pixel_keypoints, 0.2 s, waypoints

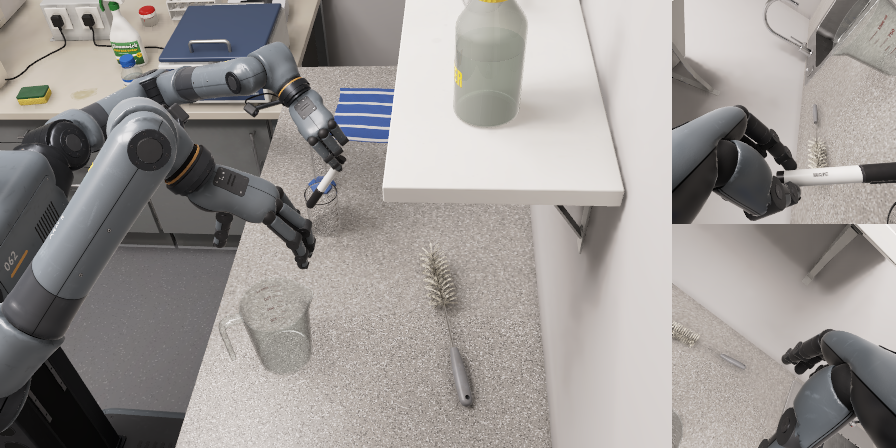R -97 22 914, 10 71 70, 99 2 -16, 96, tips 17 -13 122, 29 106 124, 6 107 125, -18 107 121. L 2 -124 1331, 57 65 51, -26 -44 86, 3, tips 17 -32 124, 25 -60 125, 6 -45 64, -14 -43 57. Camera 1059, -10 -71 -70

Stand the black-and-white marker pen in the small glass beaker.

R409421500385522500469525500 L453326506496384498498389502t502492498i499508498m500500500r500500500
